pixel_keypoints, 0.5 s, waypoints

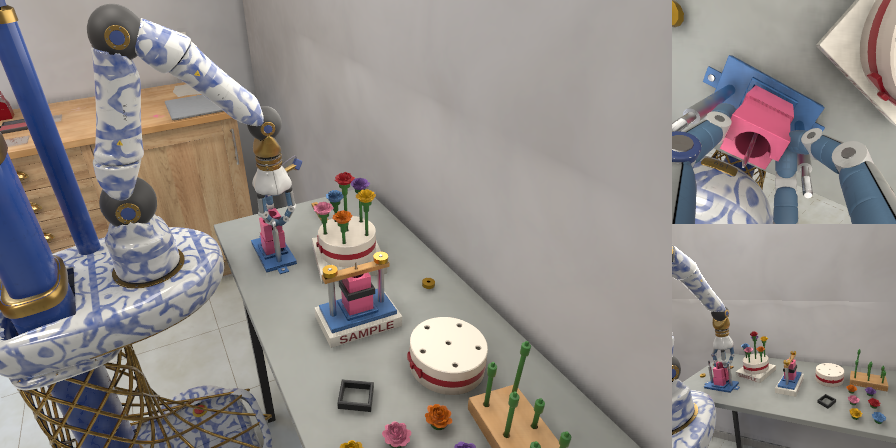R -146 -10 1205, 4 83 56, 37 51 -78, 30, tips 0 -53 153, 8 5 146, -4 5 145. Base. Camera 735, -5 -85 -53

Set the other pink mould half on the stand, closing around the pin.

R437434504437493499442504509t500512500i494496497m509489492
